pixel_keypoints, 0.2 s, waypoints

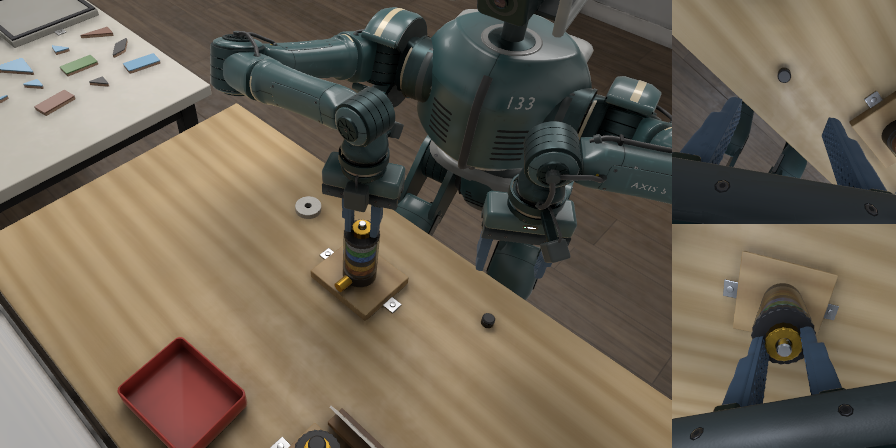R 41 2 909, 2 67 74, 95 22 -22, 30. L 250 58 841, -1 67 74, -99 -13 10, 72. Base. Camera 1639, 1 -67 -74

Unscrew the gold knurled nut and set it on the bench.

R524413501504500493541496508 L692472500639551500704564500 B500500500
